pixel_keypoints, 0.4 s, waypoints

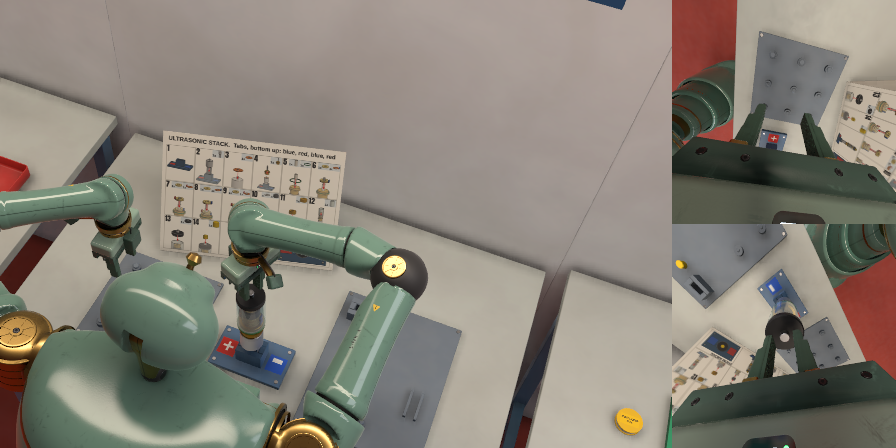R -165 125 1602, -7 60 80, -67 56 -48, 26. L -438 76 1688, -7 60 79, 35 -73 59, 50. Base. Camera 1641, 7 -60 -79

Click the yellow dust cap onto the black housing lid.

R430526492441567494419593490 L280501500 B500500500
